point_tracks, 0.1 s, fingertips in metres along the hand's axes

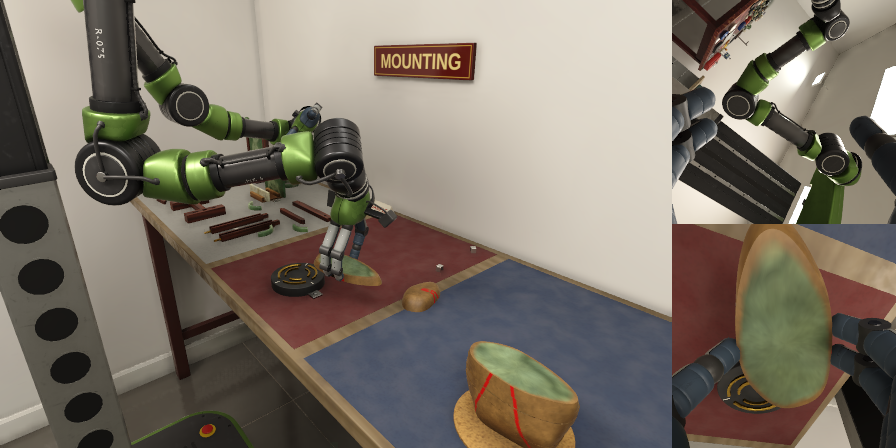R 16 71 814, -10 90 41, -50 31 -81, 58, tips 0 -37 145, 12 38 146, -12 37 146. L -90 -233 1098, -7 38 -92, 62 -70 -34, 91, tips 0 55 145, 12 -54 146, -12 -54 146. Base. Camera 480, -4 -93 -38
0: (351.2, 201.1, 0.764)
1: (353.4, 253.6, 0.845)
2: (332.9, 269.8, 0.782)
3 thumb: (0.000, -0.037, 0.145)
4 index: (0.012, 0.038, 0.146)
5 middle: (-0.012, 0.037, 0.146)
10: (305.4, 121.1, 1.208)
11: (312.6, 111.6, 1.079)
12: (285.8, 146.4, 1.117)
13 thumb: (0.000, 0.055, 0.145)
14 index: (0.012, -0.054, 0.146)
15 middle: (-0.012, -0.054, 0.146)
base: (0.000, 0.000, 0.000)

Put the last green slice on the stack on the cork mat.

0: (368.9, 205.9, 0.693)
1: (371.5, 263.9, 0.769)
2: (349.6, 277.9, 0.724)
3 thumb: (0.000, -0.014, 0.140)
4 index: (0.012, 0.019, 0.142)
5 middle: (-0.012, 0.018, 0.142)
10: (305.3, 121.1, 1.208)
11: (312.5, 111.5, 1.079)
12: (285.7, 146.6, 1.117)
